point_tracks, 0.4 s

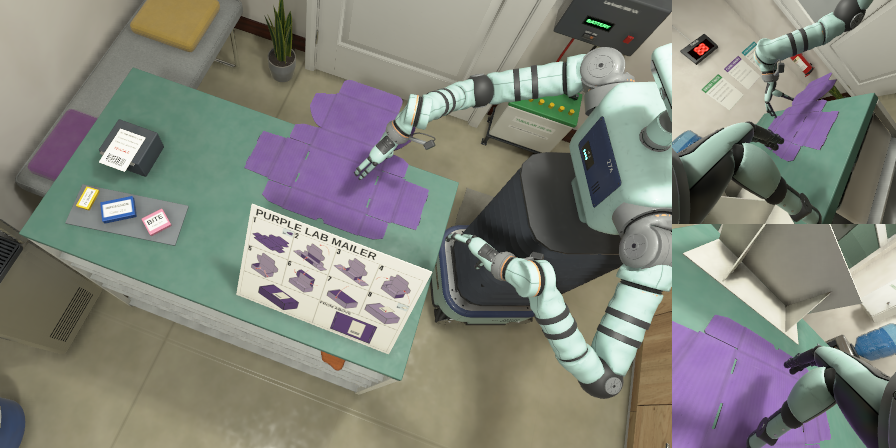R 102 -158 1281, -18 29 94, -76 57 -32, 81, tips 13 -10 103, 18 89 104, 3 90 105. L 319 69 1169, -26 19 95, 67 74 3, 81, tips 13 10 103, 18 -89 104, 3 -90 105. Base. Camera 2101, 8 -38 -92
0: (384.8, 145.5, 1.169)
1: (385.7, 155.3, 1.298)
2: (358.7, 174.9, 1.265)
3: (0.013, -0.010, 0.103)
4: (0.018, 0.089, 0.104)
5: (0.003, 0.090, 0.105)
10: (491.3, 243.7, 1.055)
11: (477.0, 265.8, 1.171)
12: (450.3, 235.8, 1.167)
13: (0.013, 0.010, 0.103)
14: (0.018, -0.089, 0.104)
15: (0.003, -0.090, 0.105)
base: (0.000, 0.000, 0.000)

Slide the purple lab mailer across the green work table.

0: (379.3, 153.0, 1.197)
1: (380.4, 162.0, 1.326)
2: (354.4, 181.1, 1.294)
3: (0.013, 0.000, 0.106)
4: (0.018, 0.082, 0.106)
5: (0.003, 0.086, 0.106)
10: (491.3, 243.7, 1.055)
11: (477.0, 265.7, 1.171)
12: (450.3, 235.8, 1.167)
